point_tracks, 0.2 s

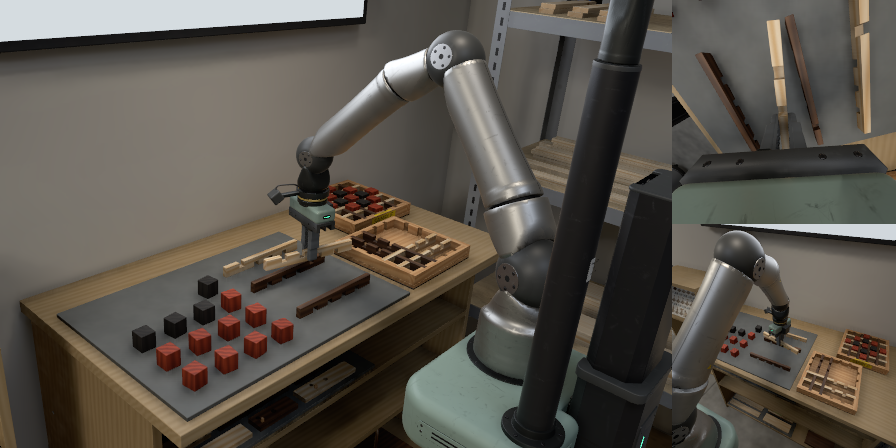R -58 63 1453, -7 91 40, -57 -36 74, 11. Camera 1530, 6 -91 -40
0: (311.3, 200.7, 1.405)
1: (312.3, 254.5, 1.442)
2: (304.7, 248.9, 1.465)

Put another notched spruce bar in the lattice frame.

0: (320.1, 191.3, 1.414)
1: (318.4, 244.2, 1.454)
2: (315.6, 240.3, 1.471)
